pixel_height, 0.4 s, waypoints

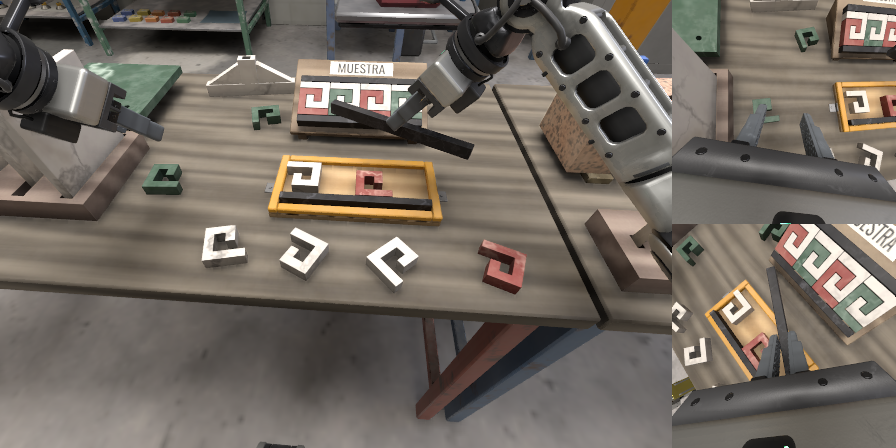R 94 265 431, -49 82 30, 53 0 85, 13. L -264 244 374, 21 79 58, 94 0 -33, 48. Base. Camera 378, 0 76 65, 100 0 0

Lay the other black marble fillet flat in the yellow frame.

R372115116501464500487 L134126134
